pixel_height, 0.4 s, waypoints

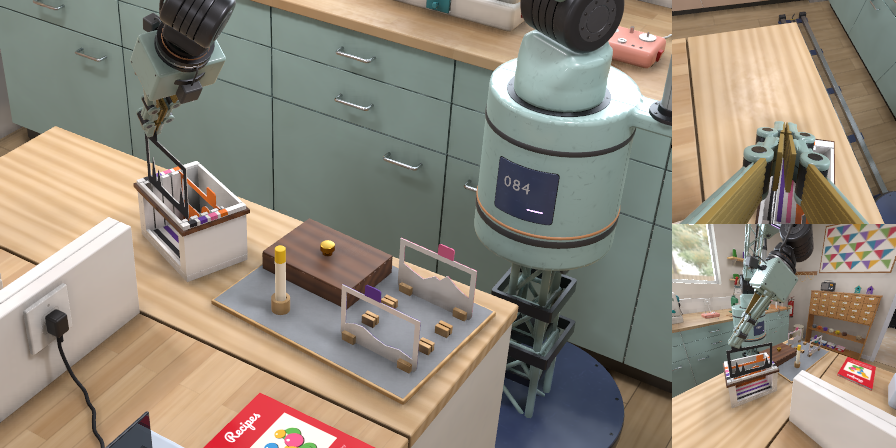R -296 954 1685, -32 82 47, 83 0 56, 0. Base. Camera 1210, 1 57 82, 100 -2 0

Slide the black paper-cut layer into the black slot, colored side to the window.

R154151196500500500499 B500500500
